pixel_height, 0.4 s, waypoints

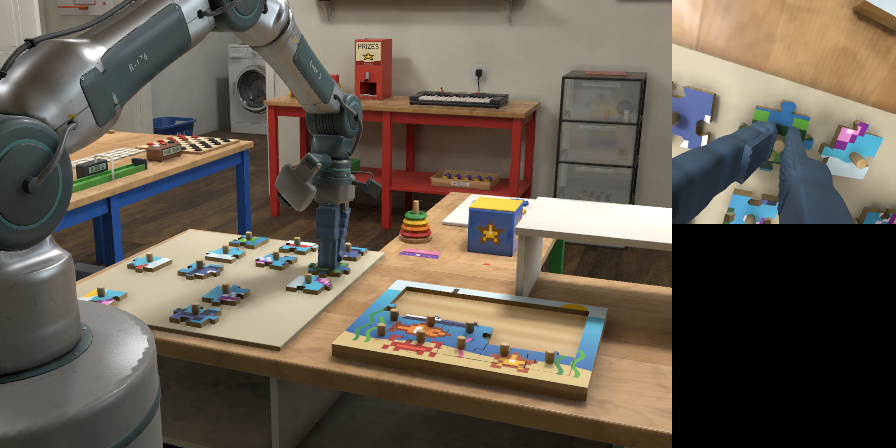R -15 434 1304, -5 99 -14, -36 -15 -92, 9. Base. Camera 461, 0 27 96, 100 0 0

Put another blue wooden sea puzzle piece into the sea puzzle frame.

R328251045500502500491 B500500500
